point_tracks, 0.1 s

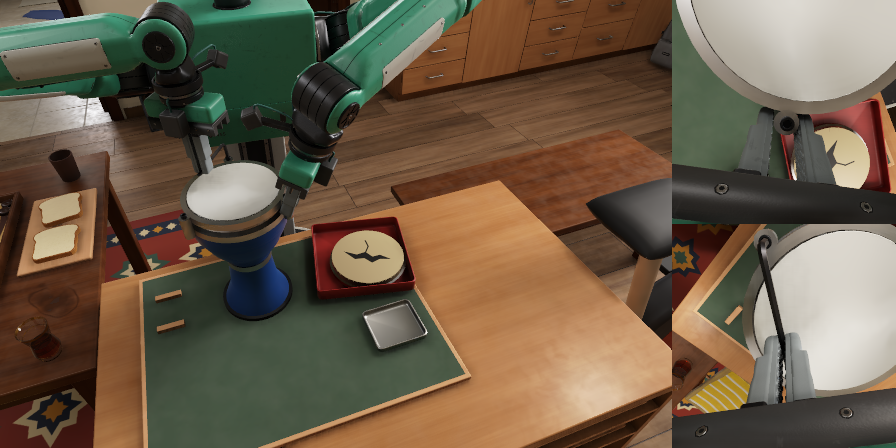R -220 -98 756, 5 74 67, 95 16 -25, 4. L -75 -34 753, -30 63 71, 26 -67 70, 18. Base. Camera 753, -4 -74 -68
0: (181.6, 96.0, 0.675)
1: (195.2, 162.5, 0.759)
2: (208.1, 164.5, 0.753)
10: (308.3, 147.7, 0.668)
11: (293.2, 195.3, 0.766)
12: (285.6, 210.0, 0.740)
base: (0.000, 0.000, 0.000)

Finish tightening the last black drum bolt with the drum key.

0: (178.6, 96.6, 0.677)
1: (193.2, 162.4, 0.761)
2: (203.3, 164.7, 0.755)
10: (308.6, 147.5, 0.667)
11: (291.8, 198.6, 0.760)
12: (287.8, 206.4, 0.746)
